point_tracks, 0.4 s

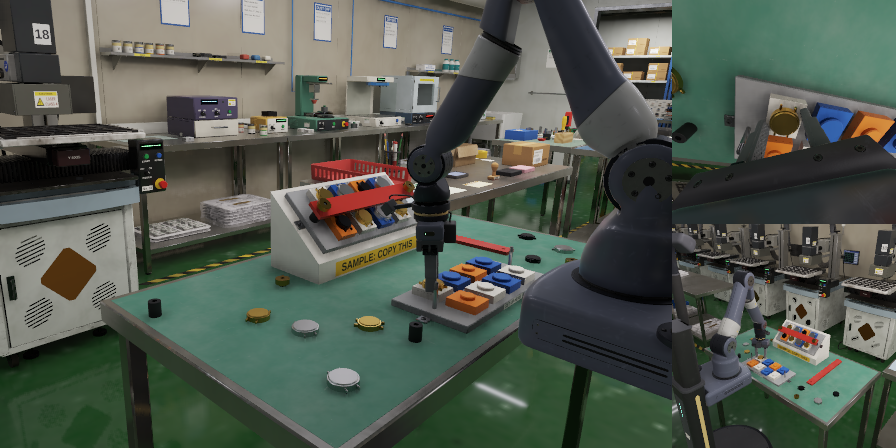R 183 106 987, 6 97 25, 23 -26 94, 48. Base. Camera 404, 3 -96 -27
0: (430.1, 217.6, 0.957)
1: (430.0, 285.3, 0.955)
2: (432.1, 272.6, 1.019)
base: (0.000, 0.000, 0.000)

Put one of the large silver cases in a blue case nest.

0: (423.3, 202.0, 0.938)
1: (419.3, 272.3, 0.930)
2: (427.3, 258.3, 1.005)
